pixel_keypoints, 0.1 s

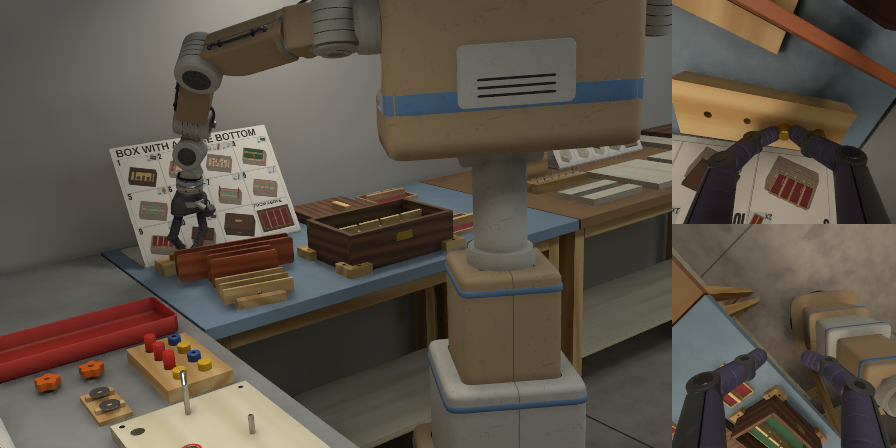R 522 -193 1698, 7 96 27, -13 28 -95, 34, tips 0 -25 146, 0 25 147. L -338 58 1798, -9 91 40, -68 24 -70, 7, tips 0 12 145, 0 -12 146. Base. Camera 1381, -7 -96 -27

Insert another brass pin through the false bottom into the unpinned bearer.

R739283500736363502740369498t500499501i500501500 L354461500349534501356531498t500486493i500522489 B500500500
